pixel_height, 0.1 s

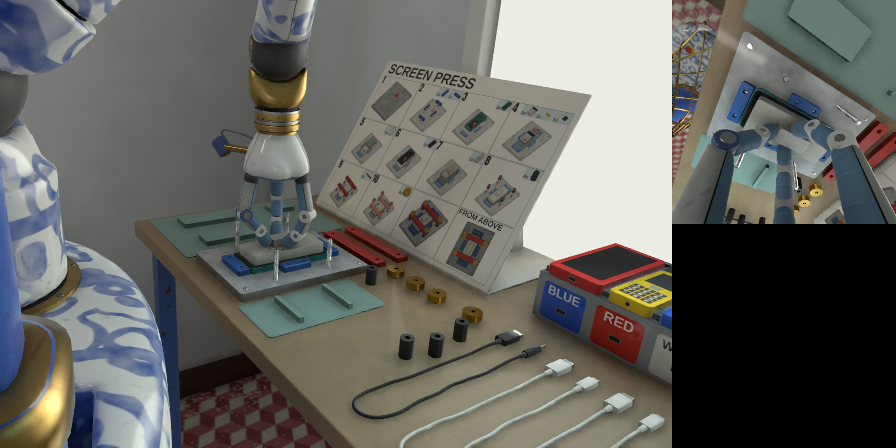R -65 311 779, 2 100 2, 82 -2 57, 19, tips 0 -16 146, 16 9 147, -16 9 146. Base. Camera 359, 2 35 94, 100 -6 0

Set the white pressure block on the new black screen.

R275234048500500500504t500497500i502501500m498501500
